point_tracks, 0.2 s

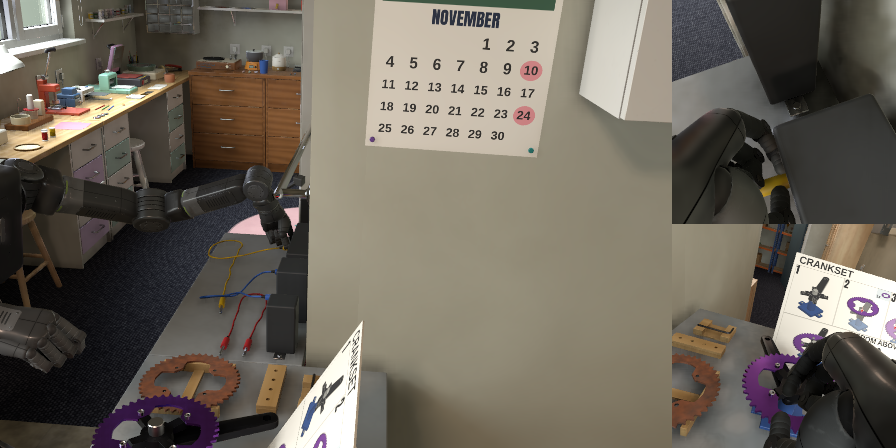R -405 200 981, 34 68 65, 94 -19 -29, 7, tips 17 31 106, 18 62 108, 6 44 74, -10 40 66, -22 39 60. L -116 74 1751, 33 94 2, -1 2 -100, 1, tips 12 -36 105, 21 -58 109, 6 -45 62, -10 -43 55, -22 -42 51. Base. Camera 1578, 4 -93 -36
0: (13.5, 308.1, 0.903)
1: (58.6, 357.1, 0.984)
2: (73.2, 354.8, 0.977)
3: (0.017, 0.031, 0.106)
4: (0.018, 0.062, 0.108)
5: (0.006, 0.044, 0.074)
6: (-0.010, 0.040, 0.066)
7: (-0.022, 0.039, 0.060)
10: (276.7, 208.4, 1.749)
11: (291.4, 250.7, 1.741)
12: (292.0, 250.2, 1.762)
13: (0.012, -0.036, 0.105)
14: (0.021, -0.058, 0.109)
15: (0.006, -0.045, 0.062)
16: (-0.010, -0.043, 0.055)
17: (-0.022, -0.042, 0.051)
base: (0.000, 0.000, 0.000)

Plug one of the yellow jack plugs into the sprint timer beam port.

0: (14.9, 308.3, 0.904)
1: (59.8, 357.3, 0.985)
2: (74.5, 355.0, 0.977)
6: (-0.010, 0.040, 0.065)
7: (-0.021, 0.039, 0.060)
10: (276.5, 208.3, 1.750)
11: (291.1, 250.7, 1.740)
12: (291.8, 250.2, 1.762)
13: (0.011, -0.034, 0.105)
14: (0.020, -0.059, 0.109)
15: (0.006, -0.045, 0.063)
16: (-0.011, -0.043, 0.056)
